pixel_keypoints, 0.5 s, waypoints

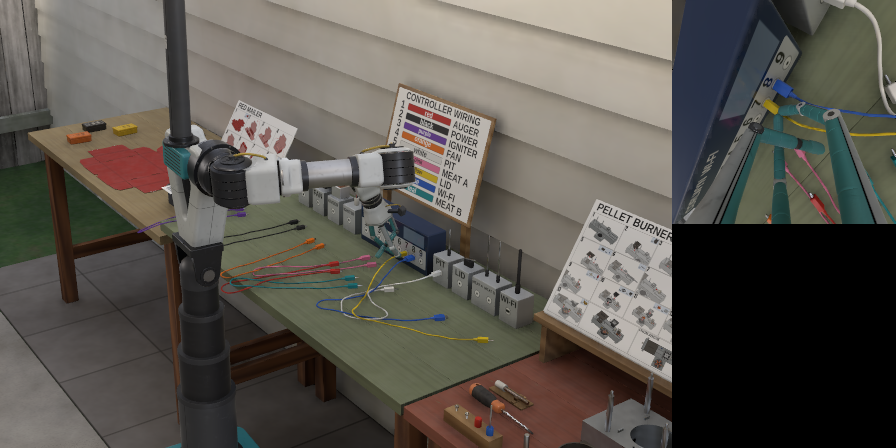R 174 90 3029, 35 74 57, -75 58 -30, 35, tips 0 54 154, 7 -7 196, -6 -7 197. Base. Camera 1330, 0 -92 -40

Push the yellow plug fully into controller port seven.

R547498501570532501551555500t500500500i515514503m484514503 B500500500
